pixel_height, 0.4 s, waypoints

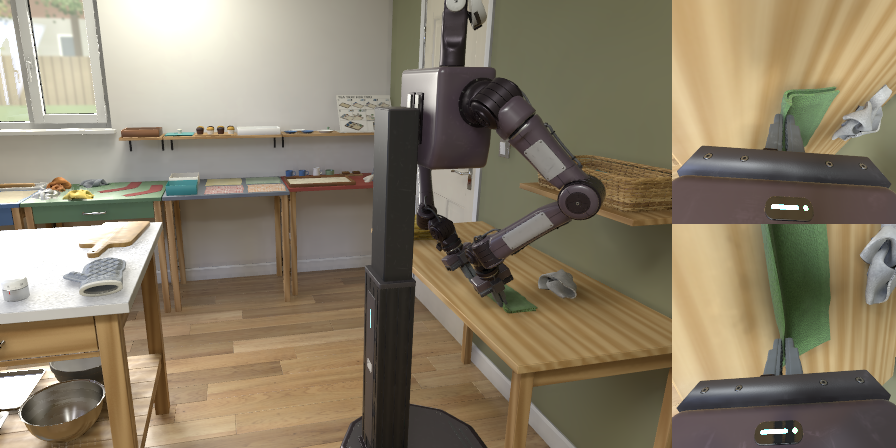R 515 646 1418, 46 86 23, 86 -49 11, 4. L 477 646 1599, 54 82 -16, 82 -48 33, 4. Base. Camera 676, 0 27 96, 100 0 0

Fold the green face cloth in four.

R501301030500500500525 L473279029500500500522 B500500500
